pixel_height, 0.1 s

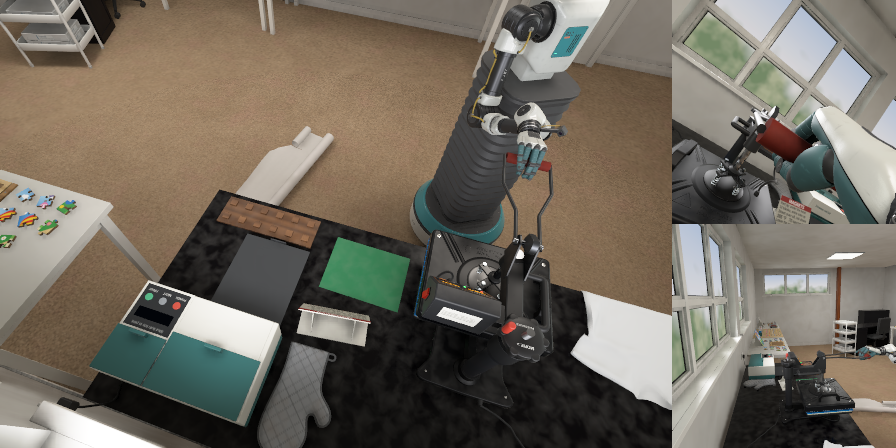R 608 756 709, -22 64 -73, -20 -76 -61, 0, tips 17 47 121, 20 55 127, 6 46 123, -11 44 119, -27 88 110. Base. Camera 1124, 4 83 56, 100 -4 0

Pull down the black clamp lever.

R526175362499500501500t503522488i499476489m499496498r500500500l500501500 B500500500
